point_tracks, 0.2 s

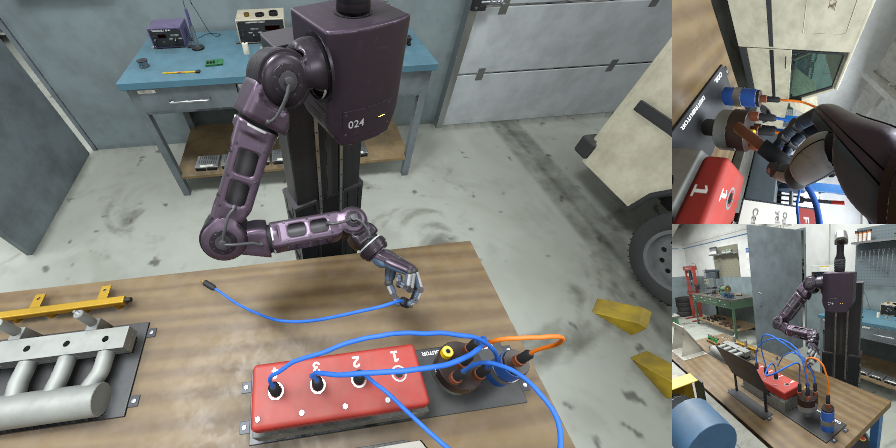R 147 164 647, 10 99 -5, 96 -11 -24, 12, tips 13 26 104, 20 52 105, 6 49 105, -9 36 47, -18 35 43. Base. Camera 803, -1 -64 -77
0: (397.8, 243.9, 0.653)
1: (396.4, 300.3, 0.651)
2: (411.5, 299.6, 0.644)
3: (0.013, 0.026, 0.104)
4: (0.020, 0.052, 0.105)
5: (0.006, 0.049, 0.105)
6: (-0.009, 0.036, 0.047)
7: (-0.018, 0.035, 0.043)
base: (0.000, 0.000, 0.000)

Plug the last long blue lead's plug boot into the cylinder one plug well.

0: (397.5, 253.2, 0.647)
1: (397.8, 311.4, 0.629)
2: (407.6, 310.9, 0.627)
3: (0.011, 0.037, 0.101)
4: (0.019, 0.048, 0.104)
5: (0.005, 0.043, 0.103)
6: (-0.009, 0.035, 0.047)
